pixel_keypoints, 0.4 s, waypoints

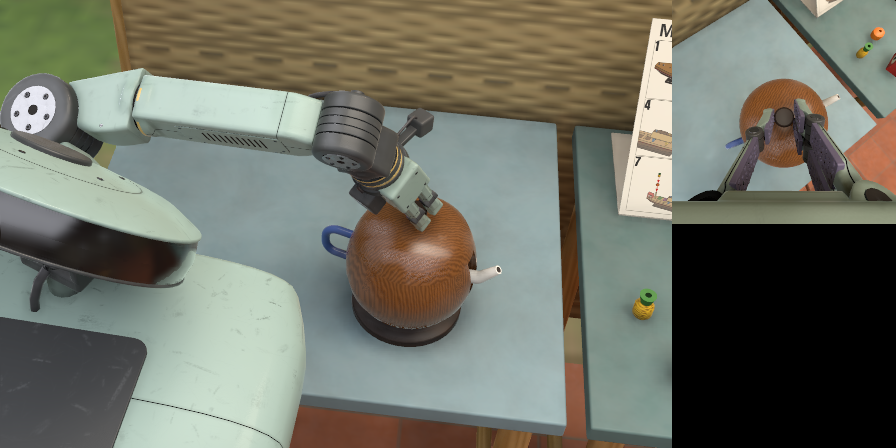R 101 -25 1311, 36 30 88, 71 53 -47, 24. Base. Camera 1147, 3 -68 -73

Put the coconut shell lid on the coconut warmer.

R548420499560451502595487497 B500500500
